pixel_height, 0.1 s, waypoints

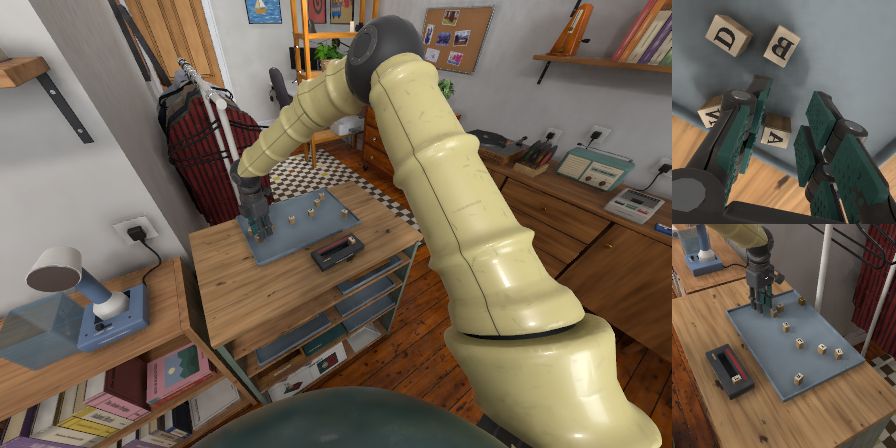R -265 567 614, 0 100 0, 76 0 -65, 31. Camera 612, 0 66 75, 100 0 0

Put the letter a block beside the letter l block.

R261231041500500500500
